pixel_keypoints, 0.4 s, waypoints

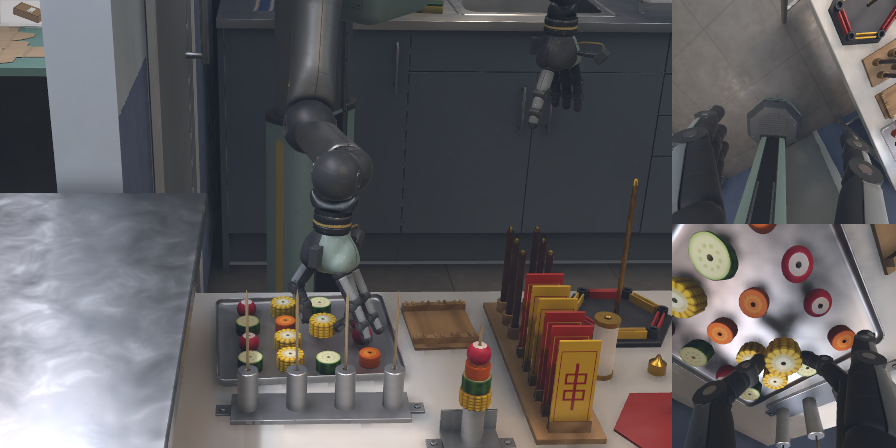R -20 149 1619, -9 95 29, 89 21 -41, 37, tips 0 -29 145, 23 85 142, 0 26 146, -23 86 142. L 402 -213 1918, -2 91 41, -57 32 -75, 126, tips 0 76 145, 23 -74 147, 0 -74 147, -23 -74 147. Base. Camera 855, 2 -91 -41

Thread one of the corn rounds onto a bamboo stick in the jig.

R468489451452600447480603458t500509498i500503498m500486496r500496503 L719236500696344500728316500 B500500500
